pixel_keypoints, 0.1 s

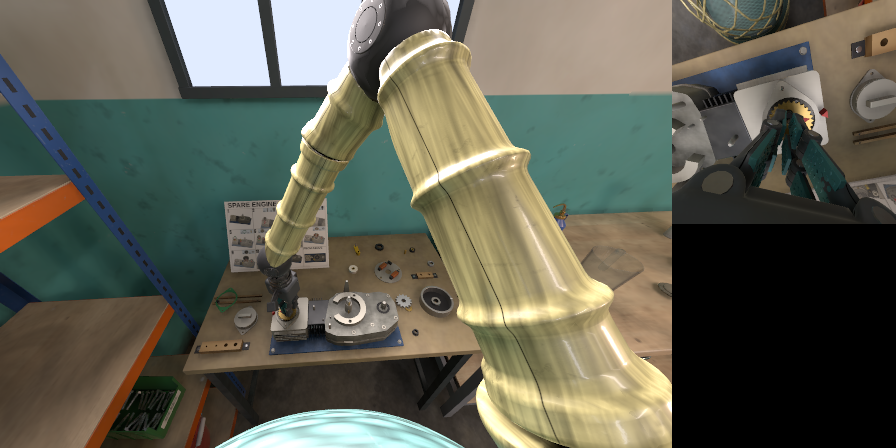R -150 264 719, 2 75 66, -89 -29 36, 7. Camera 1576, 0 -79 -61

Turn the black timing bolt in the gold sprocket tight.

R447591496456627493453620495
